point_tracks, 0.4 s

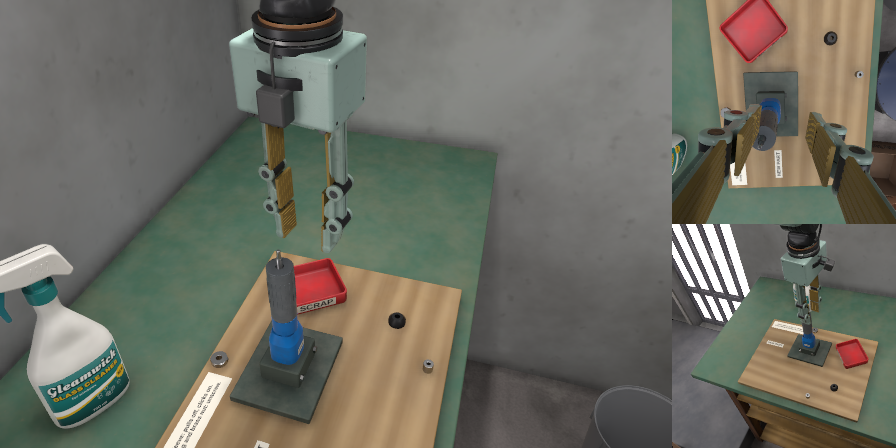R -36 -1 694, 1 78 63, 89 28 -36, 54. Camera 727, 0 -78 -62
0: (302.8, 140.4, 0.619)
1: (282.3, 214.3, 0.707)
2: (332.8, 230.7, 0.680)

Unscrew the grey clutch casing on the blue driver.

0: (270.4, 152.0, 0.606)
1: (266.6, 218.8, 0.706)
2: (289.1, 252.3, 0.654)
